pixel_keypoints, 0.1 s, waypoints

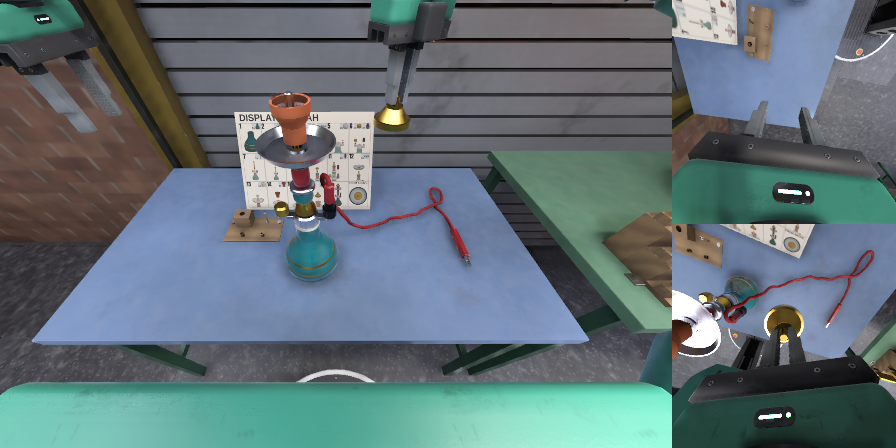R 103 -220 380, -1 67 74, 87 -36 34, 13. L -359 -164 336, 1 67 75, -1 75 -67, 46. Base. Head 0 48. Camera 542, 0 -67 -75

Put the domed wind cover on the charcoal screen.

R535085247518233317530231310 L175170501245351501277323501 B500500500
